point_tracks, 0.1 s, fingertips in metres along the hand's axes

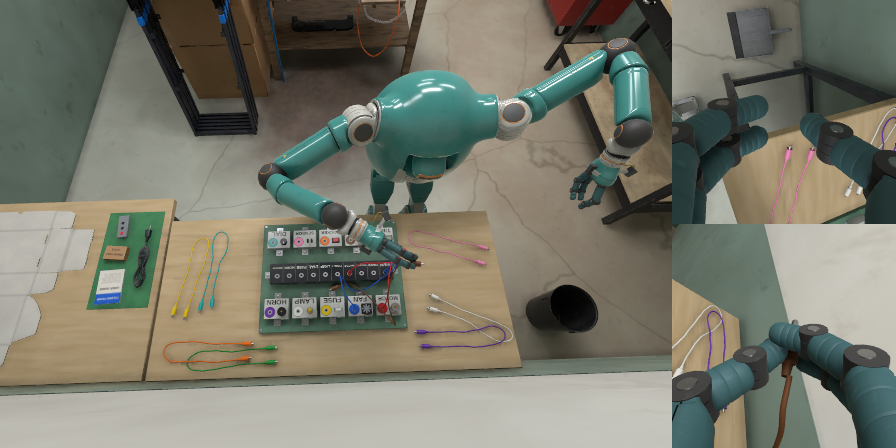R 200 94 847, 87 49 -4, -14 18 -97, 0, tips 0 -6 143, 12 -1 144, -12 15 147. L 755 -74 983, 1 66 75, -13 74 -66, 21, tips 0 19 146, 12 -18 147, -12 -18 147. Base. Camera 1951, -1 -38 -93
0: (370.8, 236.3, 0.852)
1: (409.8, 257.4, 0.857)
2: (410.5, 259.6, 0.838)
3 thumb: (0.000, -0.006, 0.143)
4 index: (0.012, -0.001, 0.144)
5 middle: (-0.012, 0.015, 0.147)
10: (603.8, 168.4, 0.893)
11: (582.0, 203.8, 0.970)
12: (577.0, 194.7, 0.997)
13 thumb: (0.000, 0.019, 0.146)
14 index: (0.012, -0.018, 0.147)
15 middle: (-0.012, -0.018, 0.147)
base: (0.000, 0.000, 0.000)

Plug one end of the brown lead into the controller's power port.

0: (351.3, 233.3, 0.822)
1: (393.5, 254.4, 0.814)
2: (393.5, 255.4, 0.794)
3 thumb: (0.000, 0.010, 0.134)
4 index: (0.012, -0.011, 0.138)
5 middle: (-0.012, -0.007, 0.137)
10: (603.8, 168.6, 0.894)
11: (582.0, 203.9, 0.970)
12: (577.1, 194.8, 0.997)
14 index: (0.012, -0.019, 0.147)
